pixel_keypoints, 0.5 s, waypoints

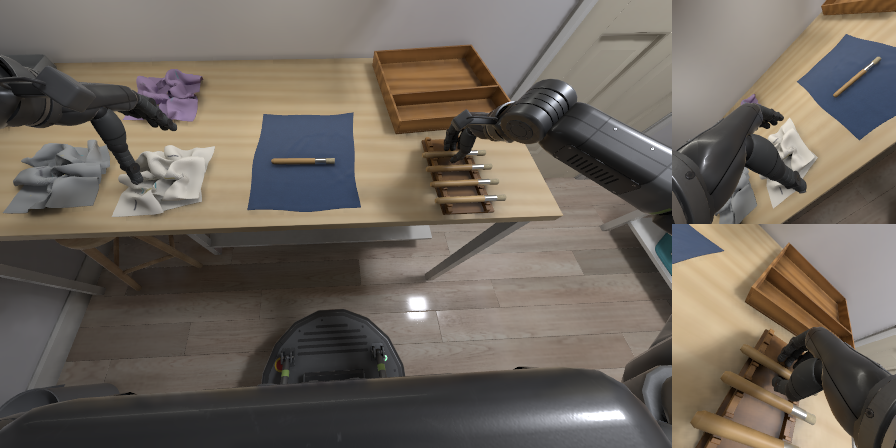R 291 -180 589, -1 44 90, -5 -89 44, 25, tips 15 27 124, 21 67 125, 4 67 126, -13 67 122, -28 69 109. L -309 -127 396, -1 44 90, -12 89 -44, 96, tips 15 12 123, 21 -106 124, 4 -106 125, -13 -107 122, -28 -104 102. Base. Head -3 54. Camera 475, 1 -44 -90

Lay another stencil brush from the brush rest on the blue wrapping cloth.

R640330499616401502612384496t500504501i500495500m500494500r500495500l500495500 L250281500 B500500500
